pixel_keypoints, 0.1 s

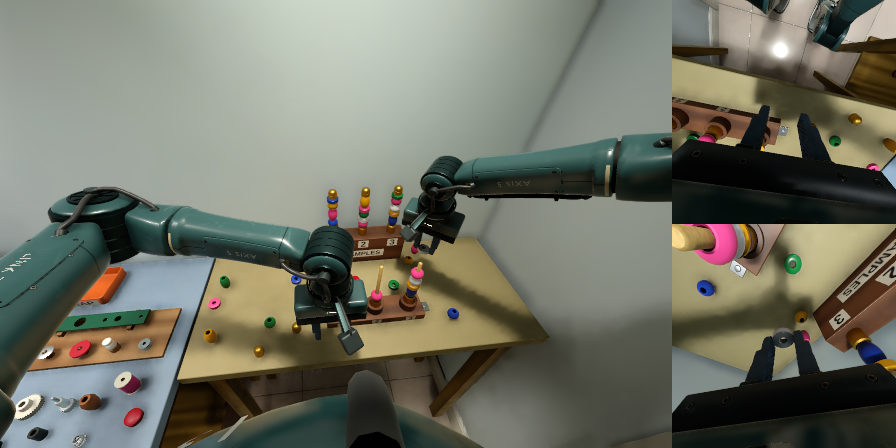R 211 51 604, 12 63 77, -83 -37 42, 26. L -9 198 473, 0 75 66, -99 7 -8, 38. Base. Camera 1329, 0 -76 -65

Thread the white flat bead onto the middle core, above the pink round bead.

R586477421587537434570526432 L460606529452663523482658523 B500500500
